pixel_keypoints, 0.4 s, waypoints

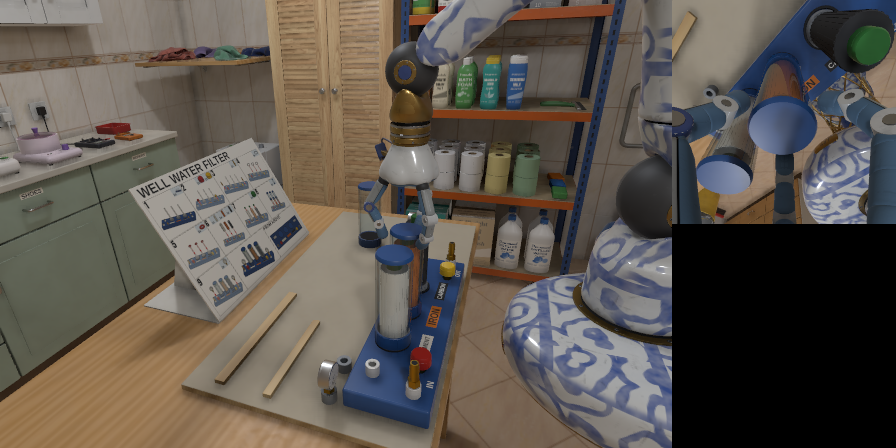R 118 12 699, 5 91 41, 99 1 -14, 63, tips 0 -39 147, 34 20 146, -34 20 147. Base. Camera 1308, -4 -91 -41

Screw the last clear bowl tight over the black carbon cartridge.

R570373498541481498595481498t500497500i503501500m497501500 B500500500
